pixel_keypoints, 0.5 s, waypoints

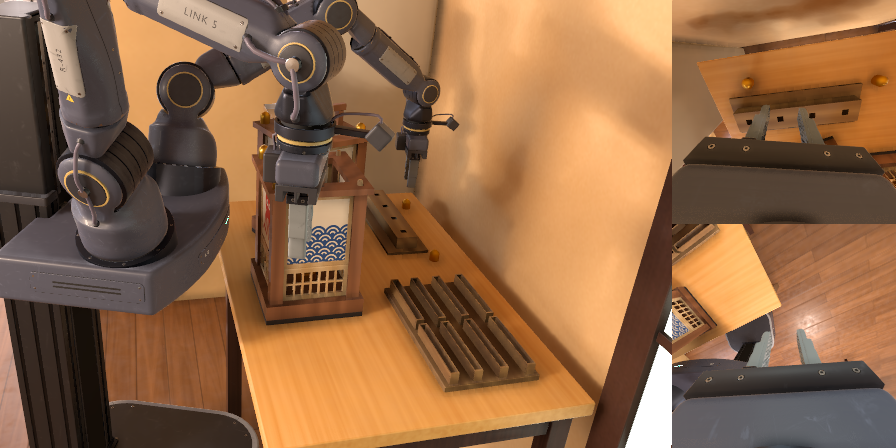R -44 19 841, -6 89 44, -10 43 -89, 36. L 183 -112 1698, -7 89 44, 4 44 -90, 40. Base. Camera 756, 6 -89 -44

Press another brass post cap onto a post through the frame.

R468383501 L576383559573454559569440557 B500500500
